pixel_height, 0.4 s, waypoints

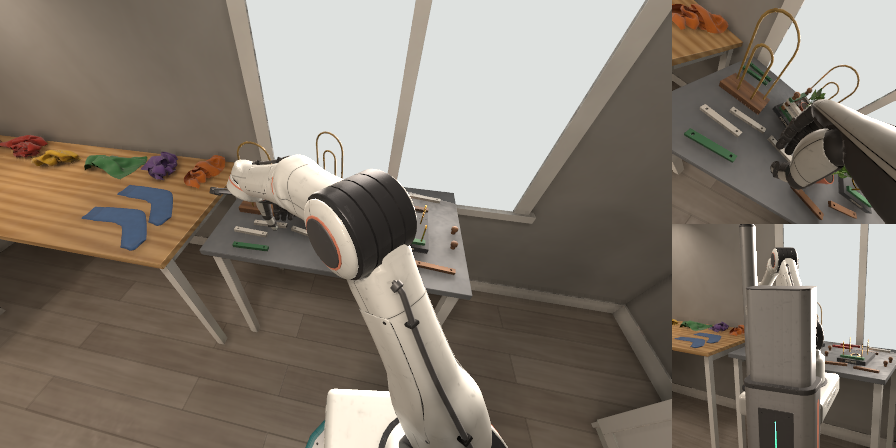R -199 626 649, 1 100 -1, 16 1 99, 25, tips 22 43 177, 30 89 178, 6 90 178, -18 91 173, -39 94 155. Base. Camera 791, 0 70 71, 100 0 0

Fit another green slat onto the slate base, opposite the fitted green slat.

R258239066500500501499t500500500i500500500m500499500r500500500l499501500
